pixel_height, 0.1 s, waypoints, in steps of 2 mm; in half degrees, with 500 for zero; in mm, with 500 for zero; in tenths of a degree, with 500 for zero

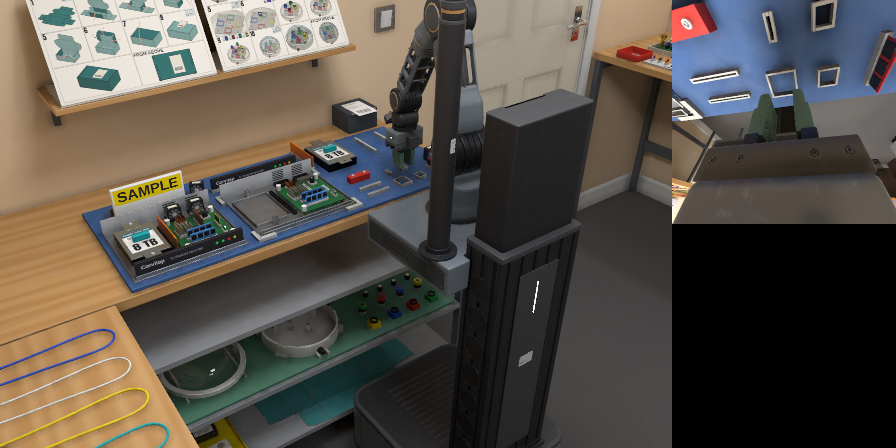R 173 868 1764, -1 100 -1, 84 1 54, 24. Base. Camera 1810, -1 52 85, 100 2 0

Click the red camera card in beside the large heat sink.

R437151472501499499500 B500500499
